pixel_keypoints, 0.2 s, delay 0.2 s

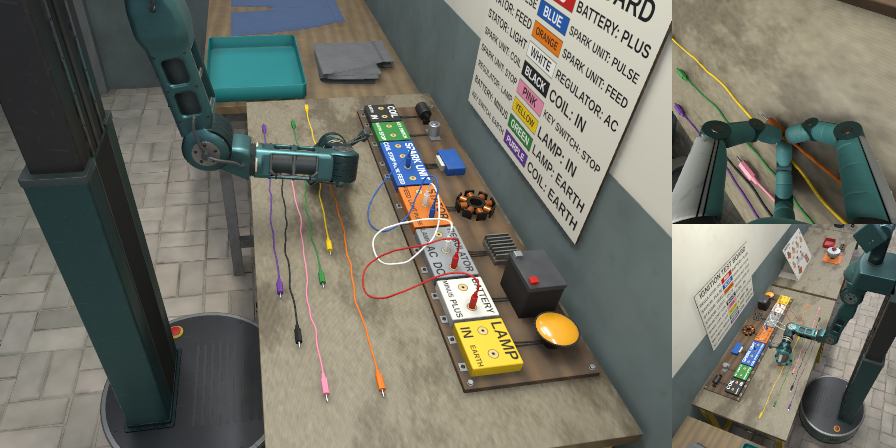R -20 -122 1303, -10 28 96, 10 96 -27, 7, tips 0 -12 135, 10 6 137, -11 6 137. Base. Camera 755, 3 -76 -65

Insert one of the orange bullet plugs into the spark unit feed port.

R496387492491411492492423493t500505497i492495493m507496494
